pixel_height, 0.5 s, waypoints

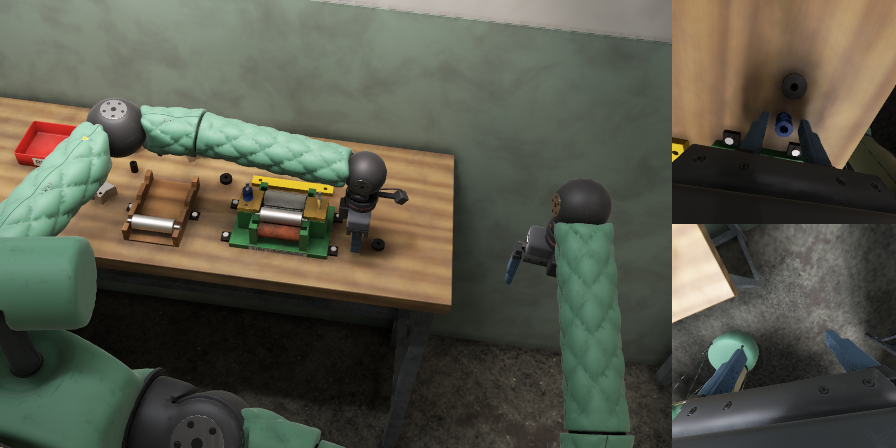R 429 993 731, 0 100 0, 97 0 -25, 110. L 117 1206 996, 0 100 0, -12 0 -99, 42. Base. Camera 1228, 4 76 65, 100 -6 0

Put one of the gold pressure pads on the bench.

R543283235500500500500 L350211105500500500534 B500500500
